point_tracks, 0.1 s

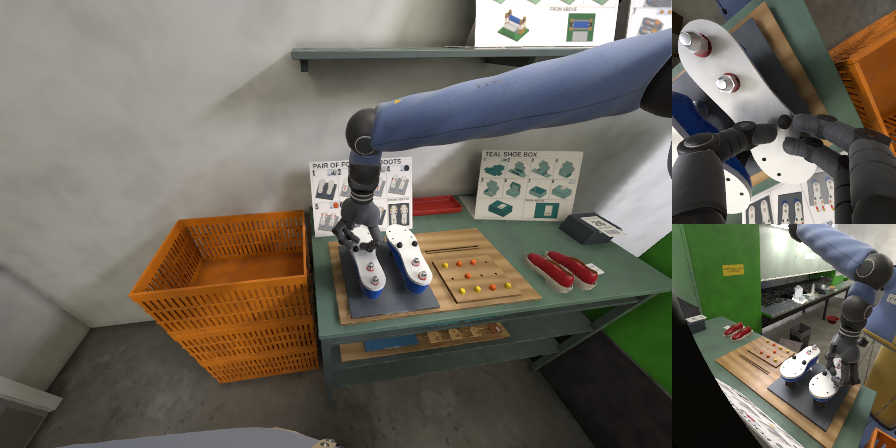R 67 69 704, -1 77 64, -87 -32 37, 11, tips 0 -19 159, 15 19 161, -15 9 158. Base. Camera 638, 0 -77 -64
0: (359.0, 214.7, 0.627)
1: (360.7, 246.8, 0.698)
2: (351.7, 243.2, 0.710)
3: (0.000, -0.019, 0.159)
4: (0.015, 0.019, 0.161)
5: (-0.015, 0.009, 0.158)
base: (0.000, 0.000, 0.000)

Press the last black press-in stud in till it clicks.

0: (358.4, 212.2, 0.620)
1: (359.5, 244.8, 0.692)
2: (348.9, 240.3, 0.704)
3: (0.000, -0.020, 0.159)
4: (0.015, 0.019, 0.160)
5: (-0.015, 0.017, 0.159)
